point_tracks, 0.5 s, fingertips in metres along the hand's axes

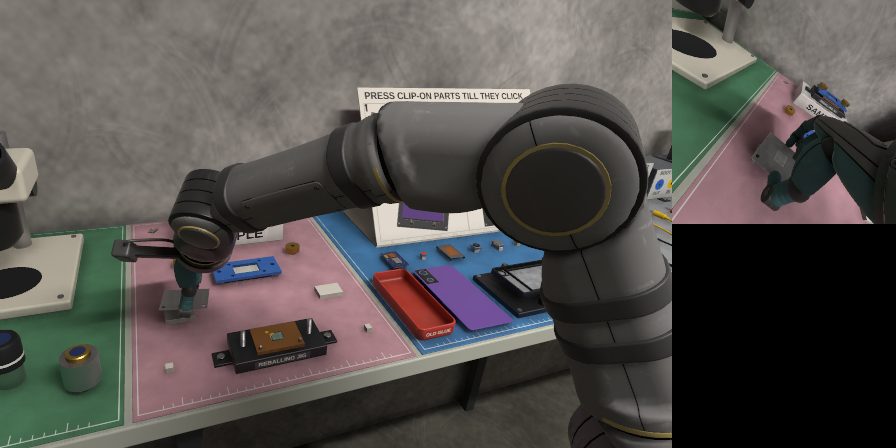R -201 103 619, -24 89 39, -19 -44 88, 25, tips 13 14 91, 13 65 92, 5 37 57. Base. Camera 407, 7 -90 -43
0: (195.4, 220.5, 0.572)
1: (182.8, 310.3, 0.599)
2: (186.2, 290.6, 0.639)
3 thumb: (0.013, 0.014, 0.091)
4 index: (0.013, 0.065, 0.092)
5 middle: (0.005, 0.037, 0.057)
base: (0.000, 0.000, 0.000)

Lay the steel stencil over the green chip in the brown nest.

0: (274.2, 218.2, 0.533)
1: (260.8, 315.1, 0.560)
2: (254.2, 295.7, 0.595)
3 thumb: (0.014, 0.016, 0.091)
4 index: (0.013, 0.063, 0.091)
